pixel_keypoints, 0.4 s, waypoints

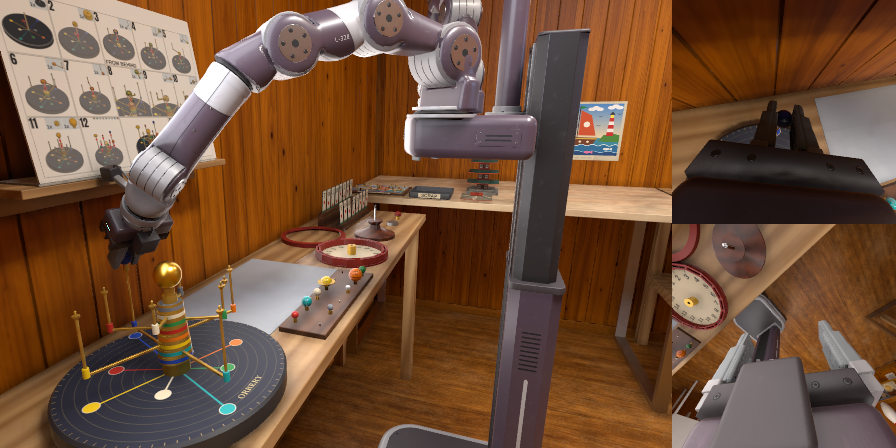R 310 -235 1458, 0 97 24, 75 -16 65, 94. L -379 59 754, -54 59 60, 64 -18 75, 22. Base. Camera 426, 0 -97 -24

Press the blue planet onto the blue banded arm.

R590344499578399499598396499 L309482480295537475284541496 B500500500
